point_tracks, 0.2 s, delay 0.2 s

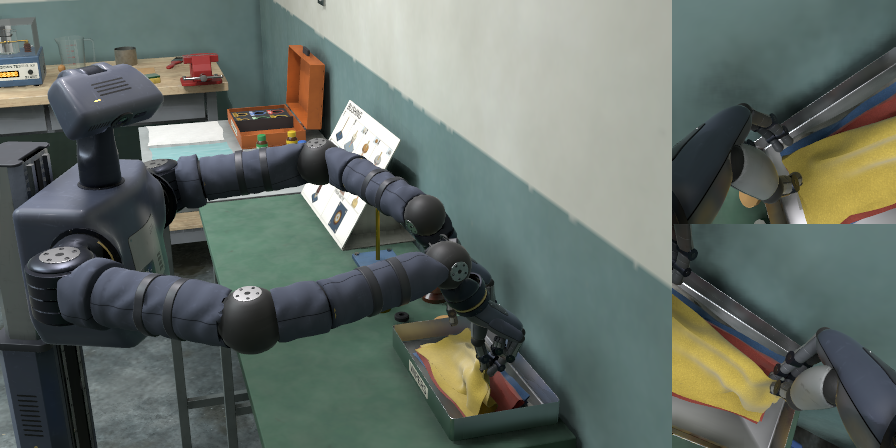R 253 232 1412, -7 92 39, 97 -3 23, 0, tips 17 40 125, 25 51 126, 6 47 125, -10 43 56, -22 42 51. L 243 176 1598, -10 95 29, -97 -2 -25, 33, tips 15 -22 125, 24 -71 126, 6 -71 126, -10 -40 66, -22 -39 59. Base. Camera 843, -2 -93 -37
0: (499.3, 299.8, 1.365)
1: (483.1, 364.7, 1.409)
2: (494.4, 363.9, 1.414)
3: (0.017, 0.040, 0.125)
4: (0.025, 0.051, 0.126)
5: (0.006, 0.047, 0.125)
6: (-0.010, 0.043, 0.056)
7: (-0.022, 0.042, 0.051)
10: (475.4, 257.1, 1.563)
11: (452.6, 317.9, 1.592)
12: (479.3, 317.7, 1.605)
13: (0.015, -0.022, 0.125)
14: (0.024, -0.071, 0.126)
15: (0.006, -0.071, 0.126)
16: (-0.010, -0.040, 0.066)
17: (-0.022, -0.039, 0.059)
base: (0.000, 0.000, 0.000)

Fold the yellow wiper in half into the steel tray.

0: (503.9, 301.4, 1.368)
1: (488.3, 366.3, 1.412)
2: (499.8, 365.3, 1.417)
3: (0.021, 0.085, 0.097)
4: (0.016, 0.028, 0.114)
5: (0.003, 0.026, 0.110)
10: (475.4, 257.1, 1.563)
11: (452.5, 317.9, 1.592)
12: (479.3, 317.7, 1.605)
17: (-0.021, -0.039, 0.059)
